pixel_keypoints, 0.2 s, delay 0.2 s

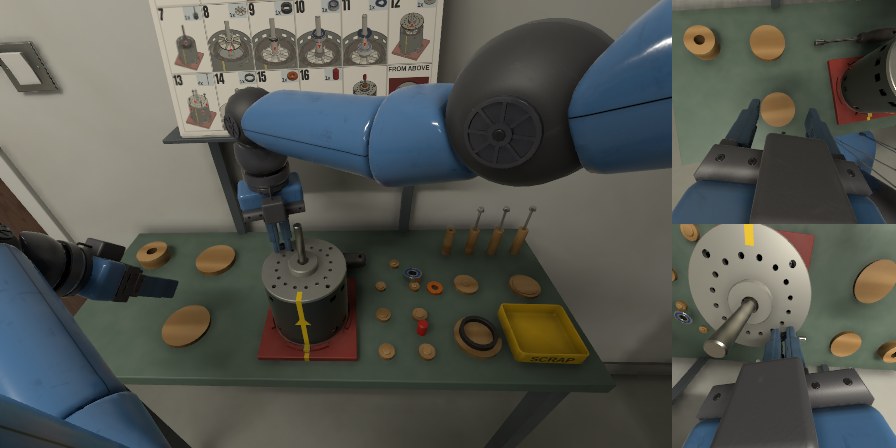R -96 32 555, 5 77 63, -97 19 -16, 9. L -302 95 509, 24 28 93, 94 18 -29, 66. Base. Camera 1314, -5 -77 -64

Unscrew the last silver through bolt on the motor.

R433439501456518514434534487 L241571499 B500500500
